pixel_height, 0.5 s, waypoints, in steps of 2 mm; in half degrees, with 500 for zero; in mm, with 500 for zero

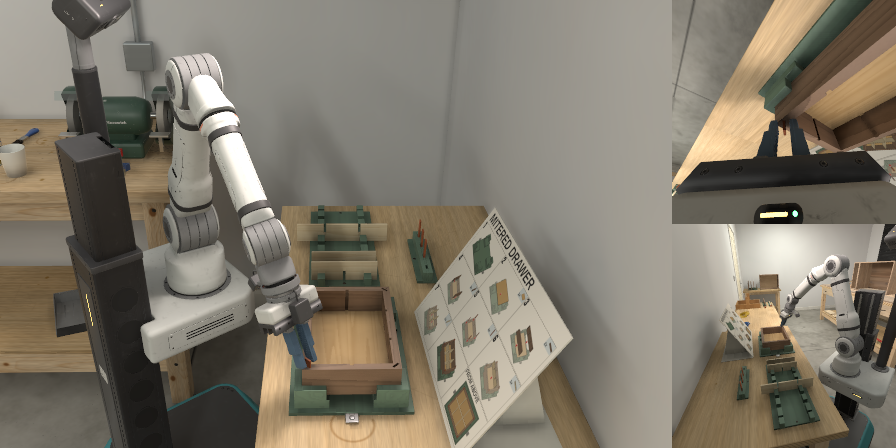R -49 774 901, 30 91 -28, 69 0 72, 16. Camera 1717, 0 48 88, 100 -1 0

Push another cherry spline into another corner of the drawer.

R317326491500500500503
